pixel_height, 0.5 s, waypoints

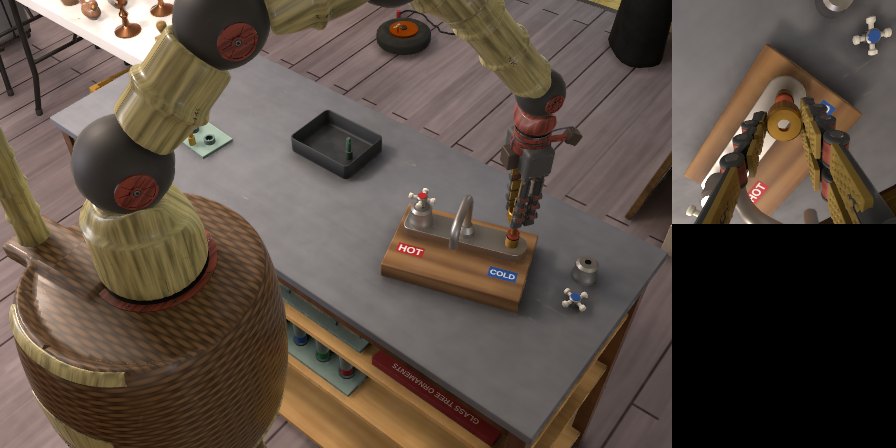R 310 1020 1007, 0 100 1, 27 0 -96, 34. Base. Camera 1178, -3 72 69, 100 4 0

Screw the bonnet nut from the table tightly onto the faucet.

R514218130500500500492 B500500500
